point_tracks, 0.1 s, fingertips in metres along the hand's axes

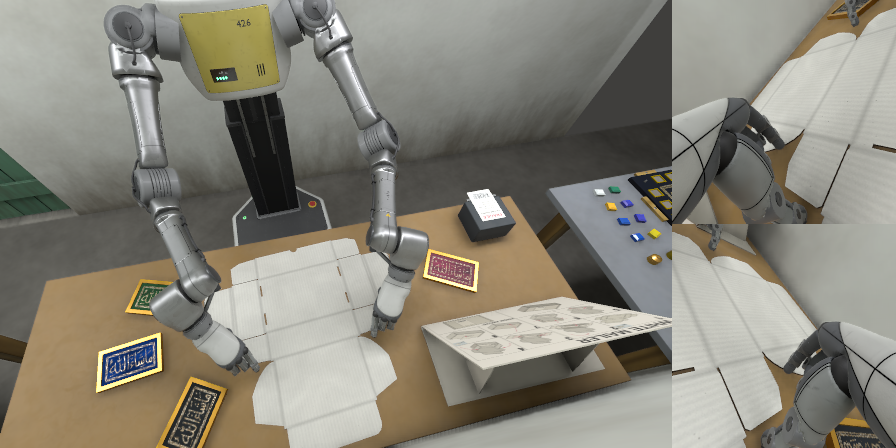R -232 335 805, 11 62 78, 78 44 -45, 48, tips 11 6 134, 16 94 136, 7 47 80, -10 43 71. L 116 254 858, -4 65 76, 35 -70 62, 48, tips 11 -7 134, 16 -95 136, 6 -47 80, -11 -44 71. Base. Camera 877, 0 -55 -83
0: (225.1, 340.1, 0.711)
1: (234.3, 347.7, 0.820)
2: (251.8, 364.6, 0.789)
3 thumb: (0.011, 0.006, 0.134)
4 index: (0.016, 0.094, 0.136)
5 middle: (0.007, 0.047, 0.080)
6 ring: (-0.010, 0.043, 0.071)
10: (385.4, 296.1, 0.767)
11: (381.4, 306.6, 0.879)
12: (374.7, 328.9, 0.837)
13 thumb: (0.011, -0.007, 0.134)
14 index: (0.016, -0.095, 0.136)
15 middle: (0.006, -0.047, 0.080)
16 ring: (-0.011, -0.044, 0.071)
base: (0.000, 0.000, 0.000)

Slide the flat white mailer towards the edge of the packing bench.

0: (228.8, 333.8, 0.722)
1: (237.5, 342.2, 0.831)
2: (254.8, 358.6, 0.800)
3 thumb: (0.011, 0.007, 0.134)
5 middle: (0.007, 0.048, 0.080)
6 ring: (-0.010, 0.043, 0.072)
10: (381.5, 292.6, 0.775)
11: (377.9, 303.4, 0.887)
12: (371.2, 325.4, 0.845)
14 index: (0.017, -0.095, 0.135)
15 middle: (0.006, -0.046, 0.080)
